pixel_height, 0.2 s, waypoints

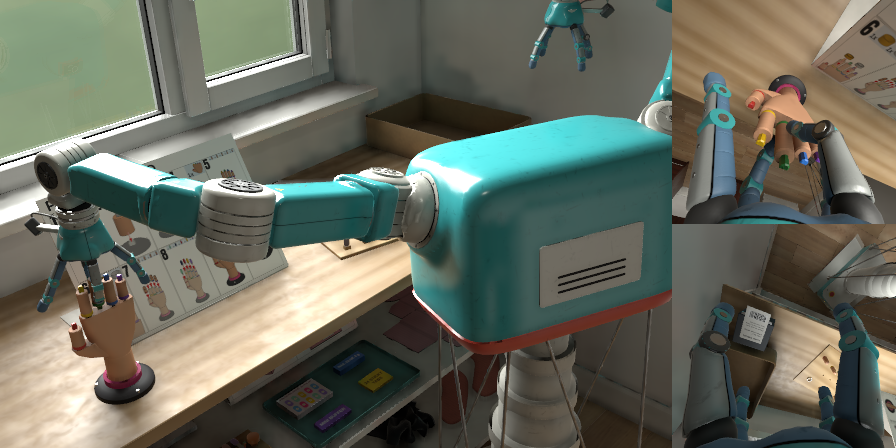R 468 469 1642, 0 100 0, -94 0 -35, 126, tips 0 -73 123, 72 0 123, 0 72 123, -72 0 123. L -415 608 994, -2 100 1, -46 -2 89, 13, tips 0 13 123, 81 0 120, 0 -14 123, -76 0 122. Base. Camera 797, -3 46 89, 100 7 0

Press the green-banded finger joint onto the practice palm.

L096293185500500500487t500492496i503500497m500513493r499500500 B500500500
